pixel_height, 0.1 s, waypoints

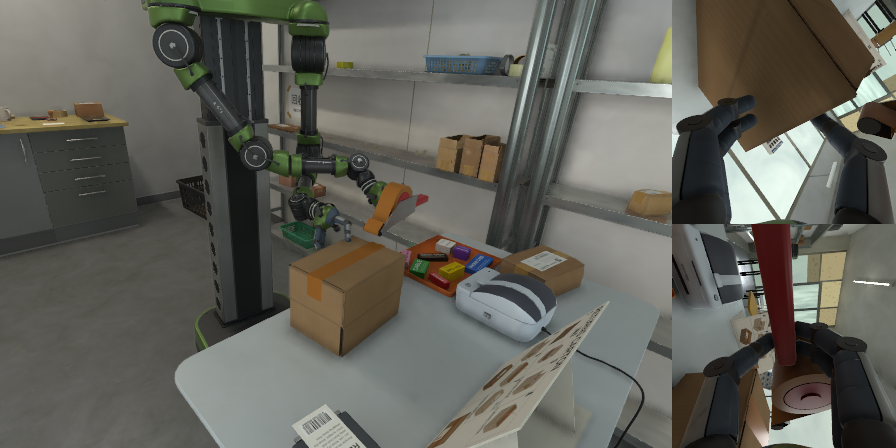R 240 391 1116, 69 0 -73, 1 -100 2, 15, tips 0 -16 145, 12 17 146, -12 17 145. L 21 489 1003, 31 40 -86, 76 -65 -4, 60, tips 0 39 145, 12 -38 147, -12 -38 147. Base. Camera 666, 1 39 92, 100 -4 0

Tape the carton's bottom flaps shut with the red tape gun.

R404199292500500500485t500530484i500477489m500477490 L336246171502500502484t500491499i500500500m500500500 B500500500
